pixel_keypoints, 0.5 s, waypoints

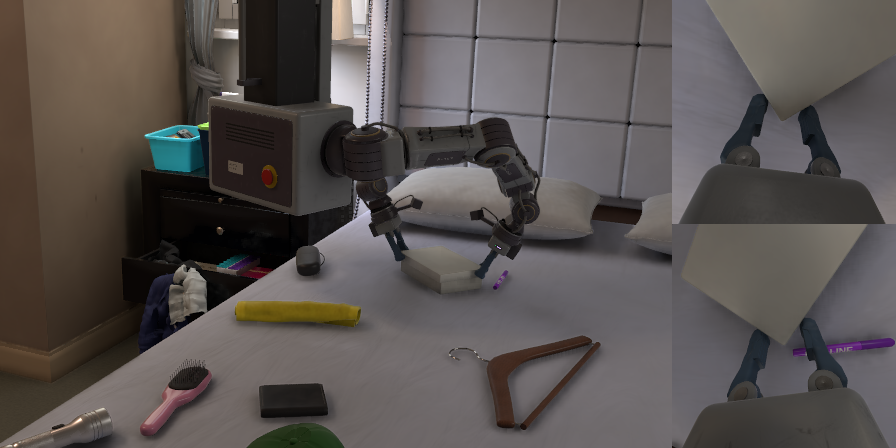R 346 105 2013, -46 80 38, 32 -25 91, 35. L 162 70 2125, 42 90 10, -32 25 -91, 35. Base. Camera 688, 2 -96 -27

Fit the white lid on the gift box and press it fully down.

R671507500642572502646563499 L545477499562546501567539498 B500500500
